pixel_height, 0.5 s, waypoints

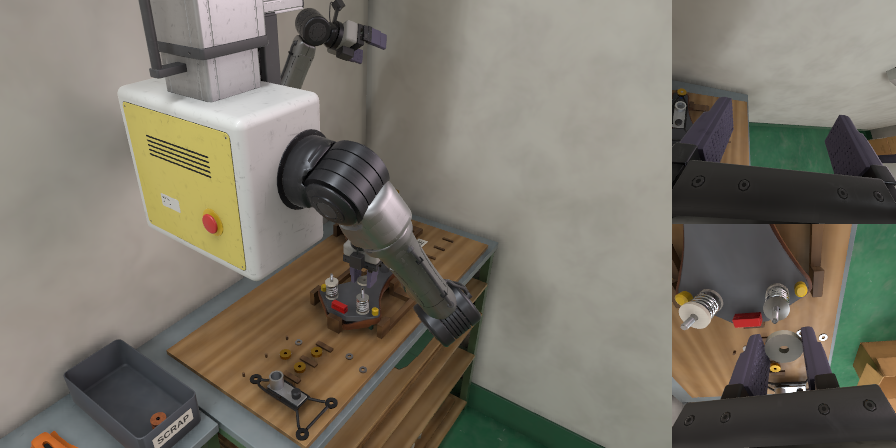R 63 782 1053, 0 100 0, 86 0 -52, 35. L 85 281 1381, 84 39 39, 54 -49 -68, 94. Base. Camera 972, -1 51 86, 100 1 0

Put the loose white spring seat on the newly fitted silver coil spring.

R362273192500500500491 L369048691
